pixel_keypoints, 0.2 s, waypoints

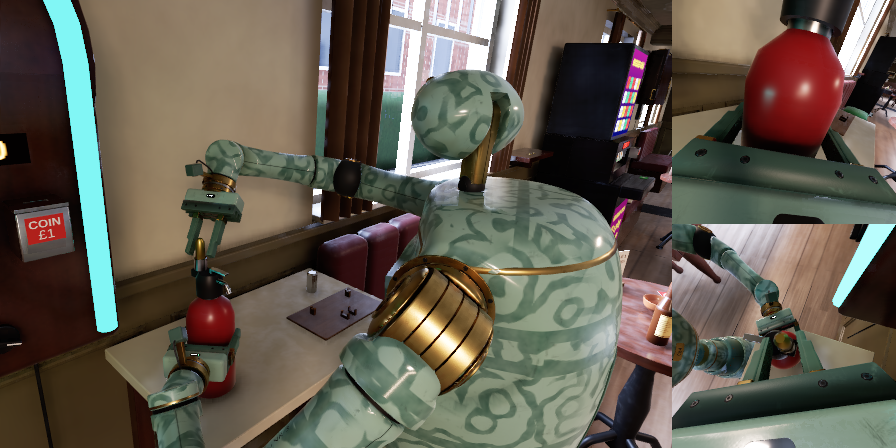R -266 51 862, -15 92 -36, -98 -11 15, 34. L -258 228 910, 2 -32 95, 100 7 0, 93. Base. Camera 647, 6 -95 -32

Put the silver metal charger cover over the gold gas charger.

R381456500378539500353534500 L357718500401665500352660500 B500500500
